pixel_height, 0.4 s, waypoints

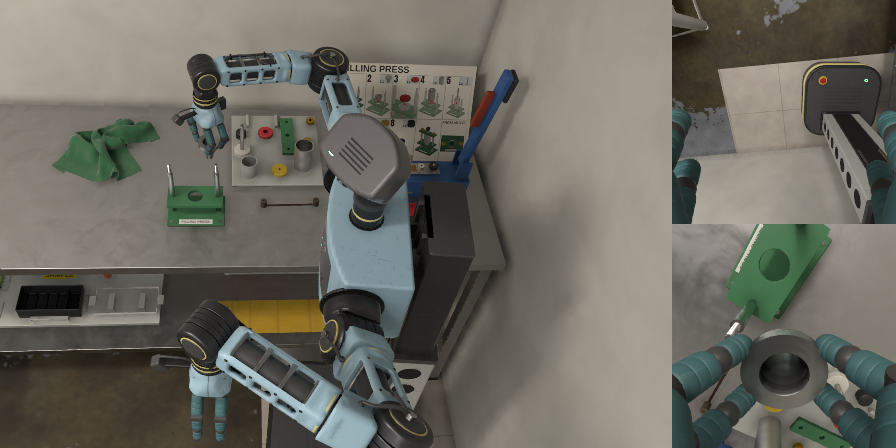R -203 1216 1230, 1 100 1, -62 0 78, 37, tips 19 -27 130, 19 27 131, -19 27 131, -19 -26 130. L -95 1060 468, 0 100 0, 2 0 100, 112, tips 19 66 131, 19 -66 131, -19 -66 131, -19 66 131. Base. Camera 1450, 8 78 63, 99 -10 0

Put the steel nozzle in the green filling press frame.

R191165186499502501485t500514496i500477492m500477492r500521493 L214395391500500500500 B500500500
